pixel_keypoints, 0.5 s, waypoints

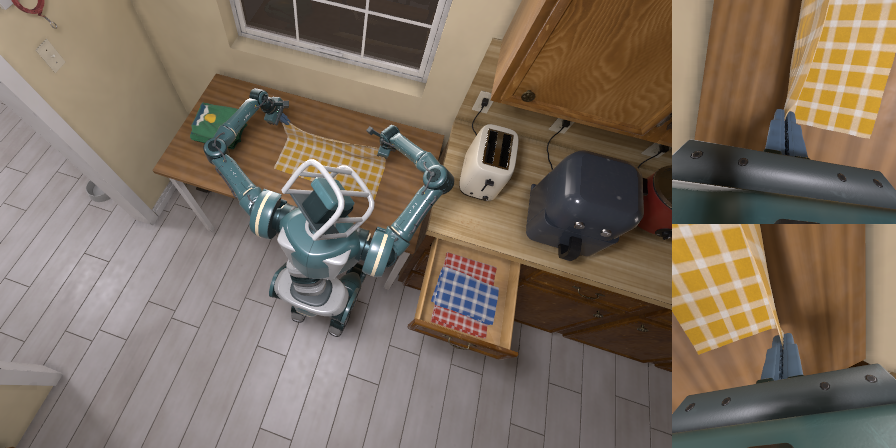R 214 -326 1608, 1 9 100, 33 -94 8, 2. L -227 -473 1668, 43 24 87, -33 94 -10, 2. Base. Camera 2278, 2 -42 -91

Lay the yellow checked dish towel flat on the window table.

R538440525538437522538434520 L426387522443394521444390518 B500500500
